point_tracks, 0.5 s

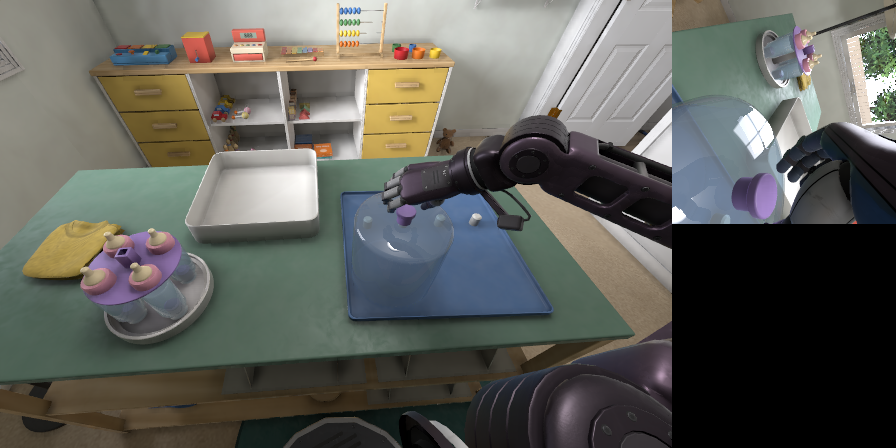R 130 -32 479, -1 23 97, -100 2 -2, 47, tips 13 10 105, 18 69 106, 3 69 106, -11 69 102, -23 70 92. Base. Head -24 47. Camera 545, 0 -68 -73
0: (432.1, 179.4, 0.362)
1: (425.9, 204.7, 0.480)
2: (389.0, 205.5, 0.479)
3: (0.013, 0.010, 0.105)
4: (0.018, 0.069, 0.106)
5: (0.003, 0.069, 0.106)
6: (-0.011, 0.069, 0.102)
7: (-0.023, 0.070, 0.092)
base: (0.000, 0.000, 0.000)
head: (-0.413, 0.822)

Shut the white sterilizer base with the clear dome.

0: (427.9, 192.6, 0.378)
1: (421.7, 214.1, 0.496)
2: (388.3, 214.7, 0.495)
3: (0.013, 0.012, 0.105)
4: (0.018, 0.066, 0.106)
5: (0.003, 0.068, 0.105)
6: (-0.011, 0.067, 0.102)
7: (-0.023, 0.069, 0.092)
